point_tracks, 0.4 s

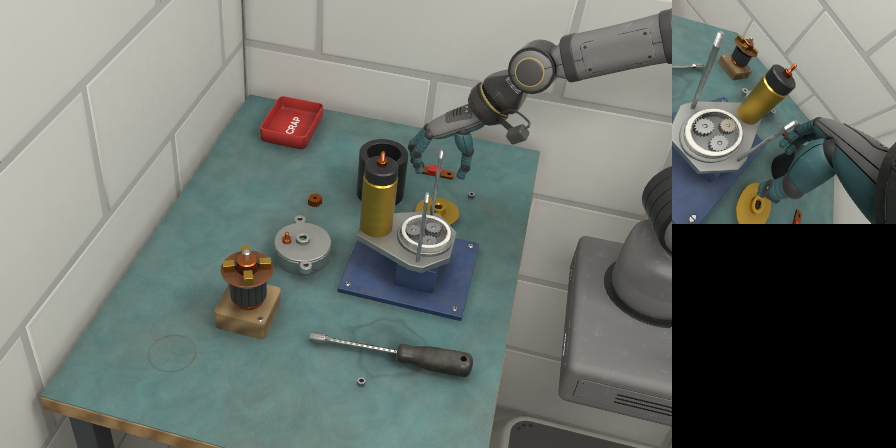R 159 -84 1263, -5 75 66, -98 -16 12, 51, tips 13 8 105, 18 71 105, 4 71 106. Base. Camera 901, 4 -75 -66
0: (450.4, 101.0, 1.184)
1: (462.6, 171.5, 1.258)
2: (416.6, 164.2, 1.267)
3: (0.013, 0.008, 0.105)
4: (0.018, 0.071, 0.105)
5: (0.004, 0.071, 0.106)
base: (0.000, 0.000, 0.000)

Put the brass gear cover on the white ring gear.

0: (449.9, 122.9, 1.259)
1: (462.9, 183.9, 1.341)
2: (419.3, 186.5, 1.333)
3: (0.013, 0.007, 0.105)
4: (0.018, 0.072, 0.106)
